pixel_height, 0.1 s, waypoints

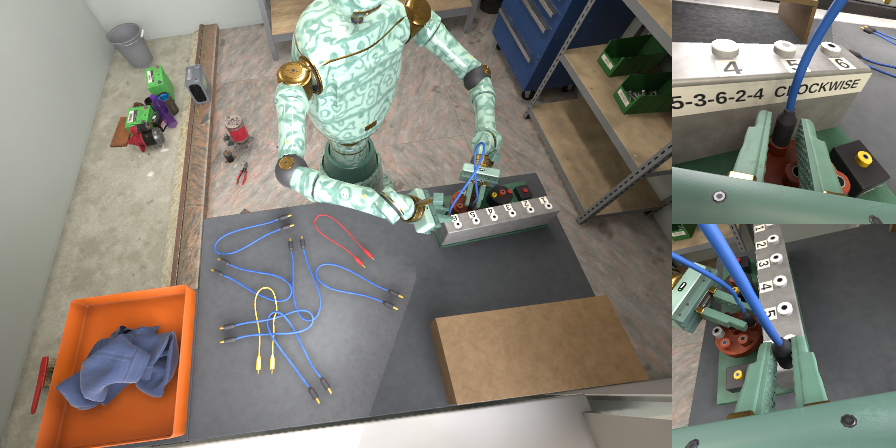R 247 835 440, 80 59 16, 19 1 -98, 14. L 368 950 539, -29 30 -91, -95 1 31, 22. Base. Camera 1028, -6 89 45, 100 7 0

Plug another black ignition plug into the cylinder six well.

R445214193500500500486 L471202077500500499500 B500500500
